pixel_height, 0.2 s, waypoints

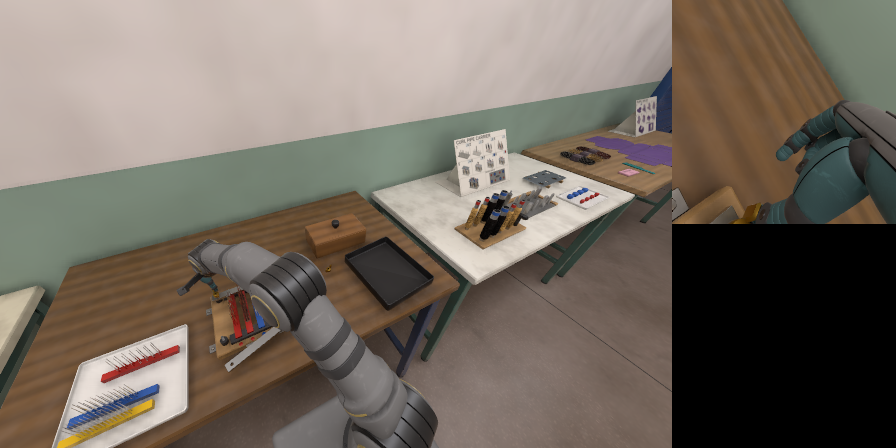R -384 590 451, 0 100 0, -73 0 68, 26, tips 8 11 104, 13 64 105, 6 36 63. Base. Head -26 38. Camera 651, 0 62 78, 100 0 0

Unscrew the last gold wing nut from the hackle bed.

R204289061499499500493t503506499i500500500m500500500 B500500500
